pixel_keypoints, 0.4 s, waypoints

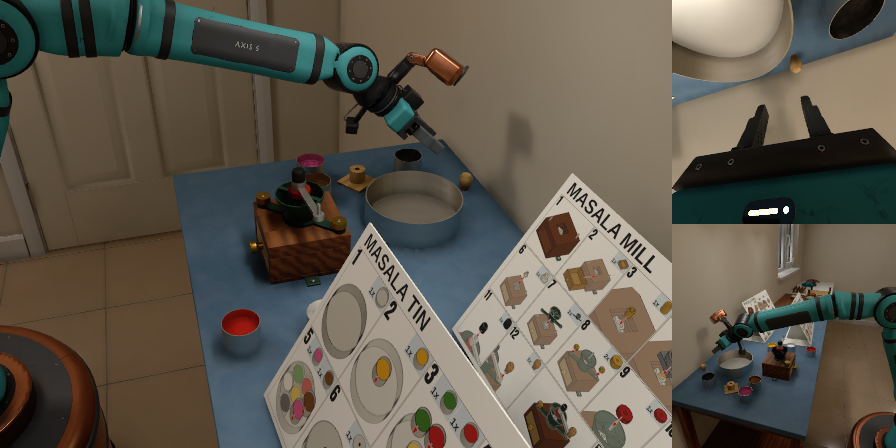R 182 -159 1269, 72 49 49, -15 -57 80, 46. Camera 747, 1 -81 -58

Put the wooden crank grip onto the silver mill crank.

R583337552628400550619376548
